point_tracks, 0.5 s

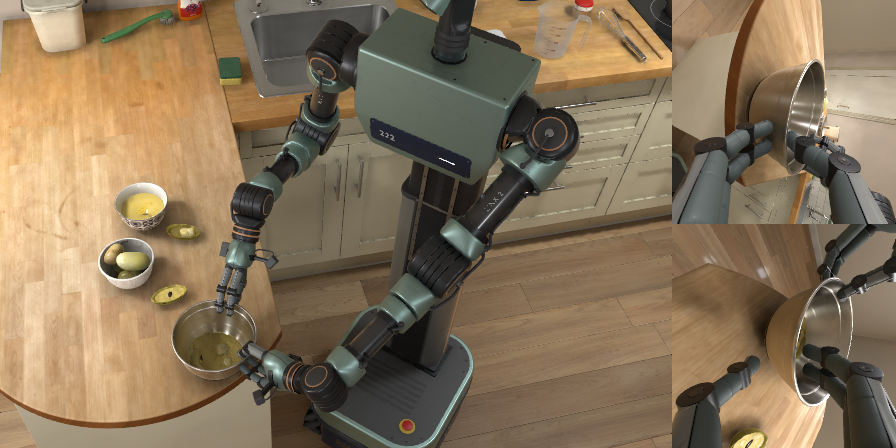R -231 177 1712, -23 97 9, -16 5 -98, 46, tips 0 -35 146, 12 28 146, -12 28 147. L -187 275 1619, -71 -12 69, -33 -81 -48, 12, tips 0 9 145, 12 -20 146, -12 -21 146. Camera 1495, 5 -66 -75
0: (240.8, 251.2, 1.701)
1: (233.2, 302.2, 1.744)
2: (224.2, 306.9, 1.679)
3: (0.000, -0.035, 0.146)
4: (0.012, 0.028, 0.146)
5: (-0.012, 0.028, 0.147)
10: (282.8, 371.0, 1.536)
11: (241.1, 350.8, 1.611)
12: (247.1, 362.1, 1.626)
13: (0.000, 0.009, 0.145)
14: (0.012, -0.020, 0.146)
15: (-0.012, -0.021, 0.146)

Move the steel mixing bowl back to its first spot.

0: (240.0, 253.9, 1.702)
1: (232.1, 305.0, 1.742)
2: (223.8, 309.4, 1.683)
3: (0.000, -0.029, 0.145)
5: (-0.012, 0.028, 0.146)
10: (283.1, 371.0, 1.536)
11: (242.4, 352.7, 1.614)
12: (246.2, 359.8, 1.624)
13: (0.000, 0.004, 0.143)
14: (0.012, -0.017, 0.145)
15: (-0.012, -0.020, 0.146)
